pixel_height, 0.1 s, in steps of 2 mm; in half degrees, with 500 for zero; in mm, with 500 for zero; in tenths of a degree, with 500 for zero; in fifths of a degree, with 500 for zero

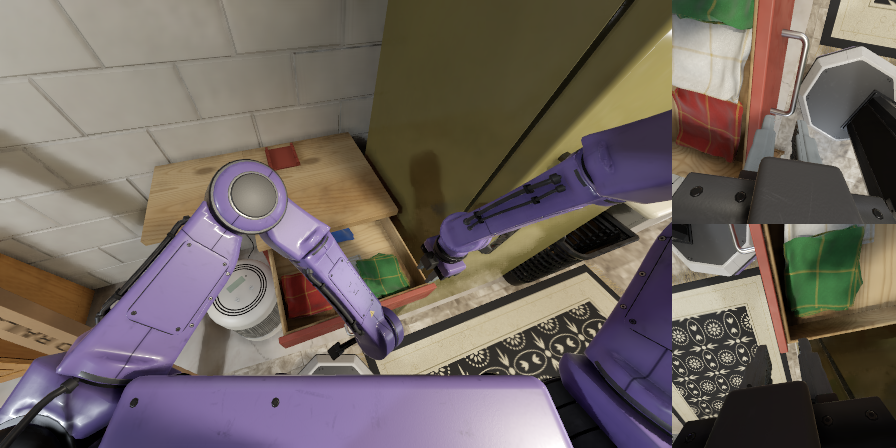R 264 577 253, -1 100 2, -31 -3 95, 32. L 81 669 127, -4 98 21, 30 21 -93, 22. Base. Head 0 54. Camera 1532, 2 81 58, 100 -2 0

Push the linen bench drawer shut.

R426271478 L364331418500500501500 B500500500 E500499
